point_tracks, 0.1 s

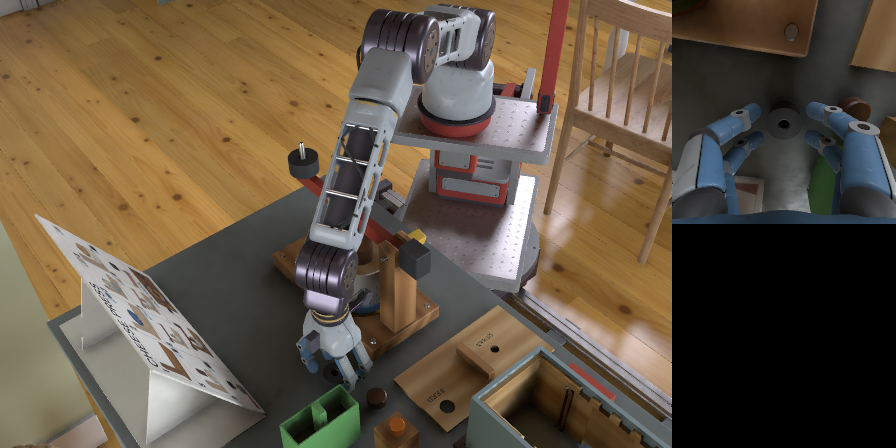R -1 250 1283, 5 73 68, 73 43 -52, 50, tips 19 -33 146, 18 33 146, -18 33 146, -18 -33 146. Base. Camera 1087, -5 -73 -68
0: (330.5, 324.2, 1.201)
1: (319.7, 358.5, 1.301)
2: (349.5, 380.3, 1.265)
3: (0.019, -0.033, 0.146)
4: (0.018, 0.033, 0.146)
5: (-0.018, 0.033, 0.146)
6: (-0.018, -0.033, 0.146)
base: (0.000, 0.000, 0.000)

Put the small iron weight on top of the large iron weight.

0: (330.9, 328.2, 1.208)
1: (321.2, 362.8, 1.307)
2: (348.6, 382.9, 1.273)
3: (0.019, -0.029, 0.146)
4: (0.018, 0.028, 0.146)
5: (-0.018, 0.028, 0.146)
6: (-0.018, -0.028, 0.146)
